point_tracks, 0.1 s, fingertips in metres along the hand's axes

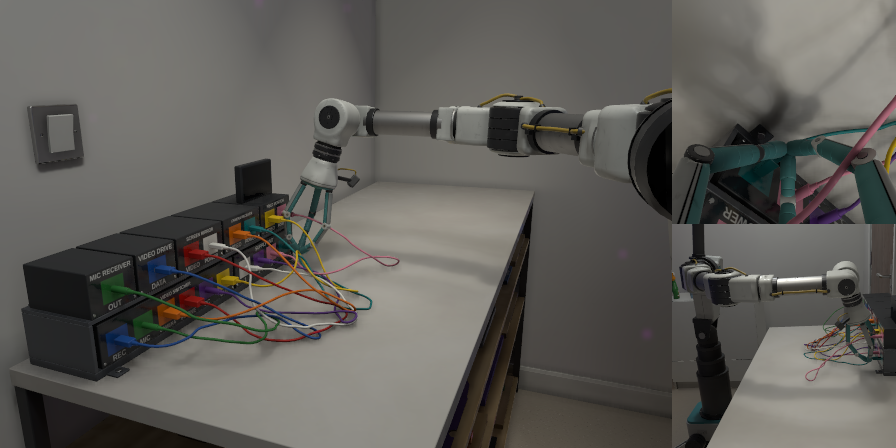R -79 52 1195, -28 94 22, -10 20 -97, 0, tips 0 -3 198, 4 6 200, -4 7 198. Base. Camera 393, -1 -97 -25
0: (313.7, 195.1, 1.168)
1: (299.9, 245.7, 1.205)
2: (298.4, 247.9, 1.185)
3 thumb: (0.000, -0.003, 0.198)
4 index: (0.004, 0.006, 0.200)
5 middle: (-0.004, 0.007, 0.198)
base: (0.000, 0.000, 0.000)

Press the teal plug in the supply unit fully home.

0: (312.8, 194.8, 1.168)
1: (299.2, 243.7, 1.218)
2: (295.7, 248.7, 1.173)
3 thumb: (0.000, 0.008, 0.193)
4 index: (-0.014, -0.007, 0.190)
5 middle: (0.010, -0.006, 0.190)
